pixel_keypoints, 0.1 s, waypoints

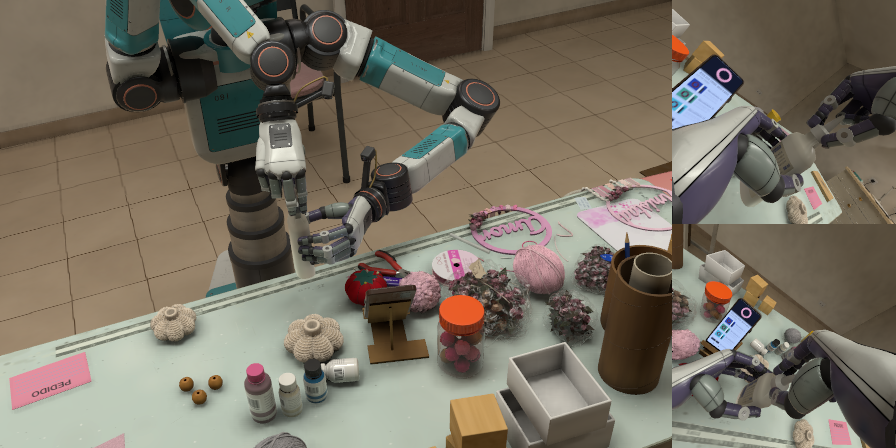R -64 -35 1159, 6 80 60, 10 59 -80, 17, tips 15 29 122, 24 59 122, 7 62 123, -8 29 64, -17 31 57. L -57 16 1199, -97 20 -16, -25 -56 79, 46, tips 15 -15 122, 22 -76 123, 4 -76 123, -13 -77 119, -27 -73 107. Camera 876, -8 -81 -59

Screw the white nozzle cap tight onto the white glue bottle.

R454371502460461496461473506t501518494i498494498m499487494r499499500l500500501 L533491500463500495469526504t500469490i499521496m500512497r500504500l500503500
